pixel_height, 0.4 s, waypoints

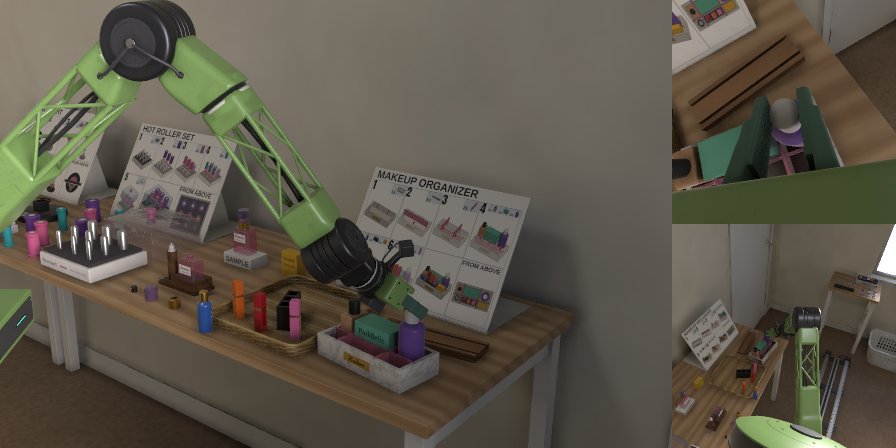R 154 620 1401, 64 64 42, 54 0 -84, 25. Base. Camera 745, 0 31 95, 100 0 0

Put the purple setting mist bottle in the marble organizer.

R418311124500500500515
